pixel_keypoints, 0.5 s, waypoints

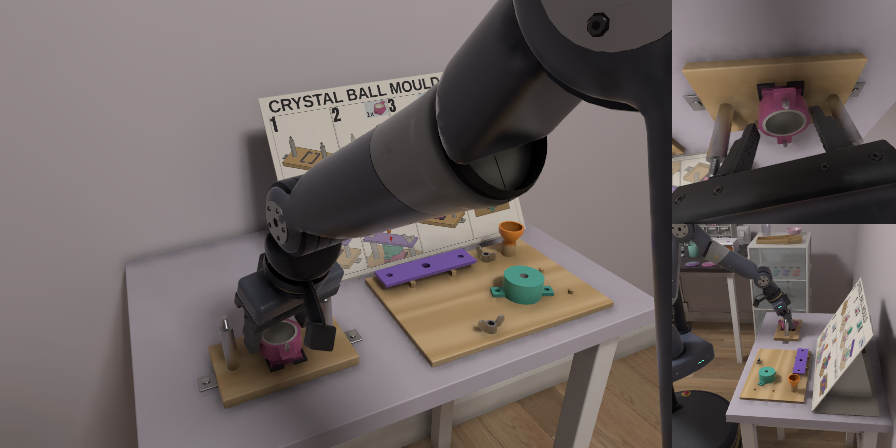R -72 131 627, -23 64 74, -79 32 -52, 64. Camera 450, -5 -88 -47

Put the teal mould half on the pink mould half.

R456549481469614484410656483
